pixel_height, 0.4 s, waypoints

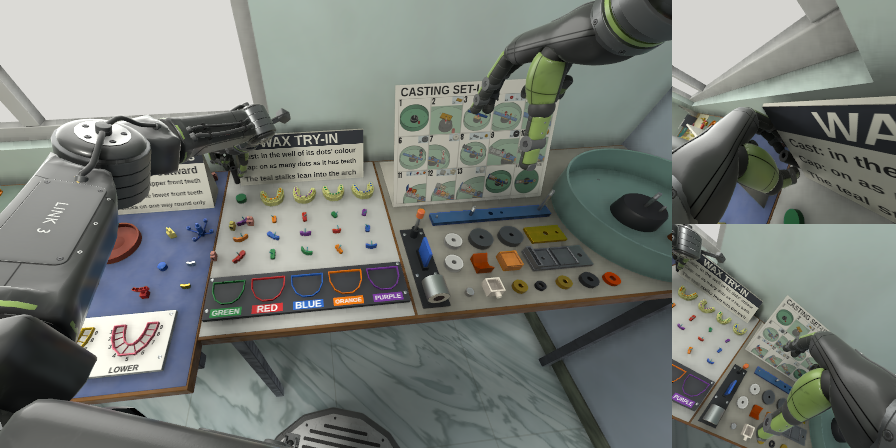R 203 203 316, 0 100 -1, -10 1 100, 96, tips 15 -12 123, 24 105 124, 6 106 125, -10 40 66, -21 39 60. L -269 514 614, -18 98 1, 78 14 -61, 26, tips 15 -27 125, 23 -67 126, 6 -67 125, -10 -40 66, -22 -39 60. Base. Camera 562, 0 77 64, 100 0 0

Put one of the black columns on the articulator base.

R503128359500500500500t500500500i499500500m500500500r500500500l500500500 L234168047500500500489t500494500i500506500m500505500r500500500l500500500 B500500500
